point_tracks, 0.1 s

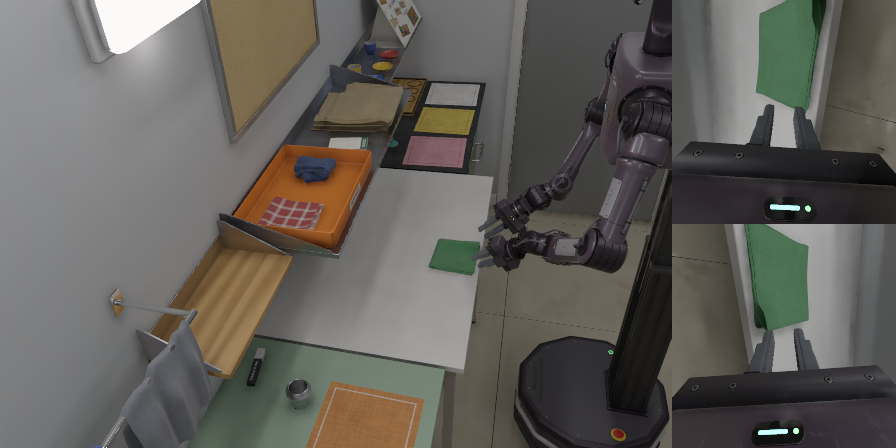R 503 26 2010, -73 54 42, -67 -69 -29, 24. L 457 118 1904, -62 30 73, 67 69 28, 24. Base. Camera 1324, -8 -80 -59
0: (514.3, 211.5, 1.959)
1: (487.6, 235.2, 2.016)
2: (479.9, 226.4, 2.003)
10: (509.0, 250.0, 1.816)
11: (482.0, 264.4, 1.910)
12: (473.8, 255.2, 1.898)
base: (0.000, 0.000, 0.000)

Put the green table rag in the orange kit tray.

0: (511.4, 211.5, 1.955)
1: (485.3, 235.8, 2.013)
2: (476.9, 226.4, 1.998)
10: (506.1, 247.6, 1.819)
11: (479.8, 262.9, 1.913)
12: (470.9, 252.7, 1.901)
